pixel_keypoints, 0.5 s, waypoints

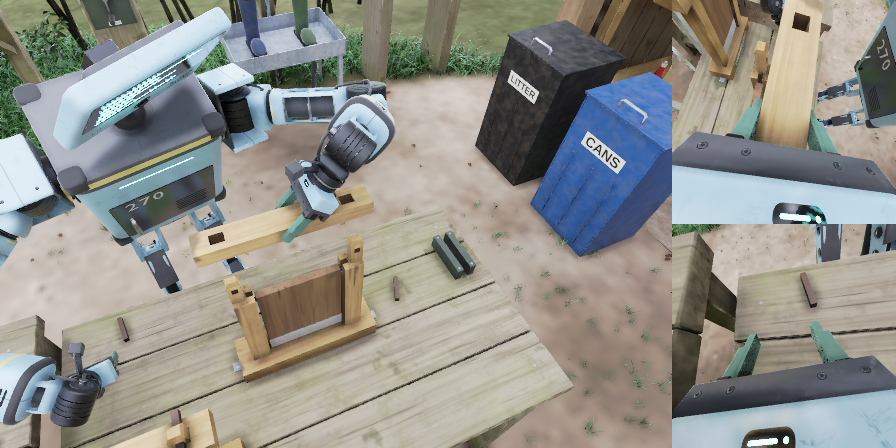R -584 344 1020, -33 -4 94, 88 -38 29, 71. L -104 1 823, -63 66 42, -37 -72 58, 56. Base. Camera 1071, -1 -63 -78

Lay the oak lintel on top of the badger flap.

R250737499 L493473468450517467460556473 B500500500
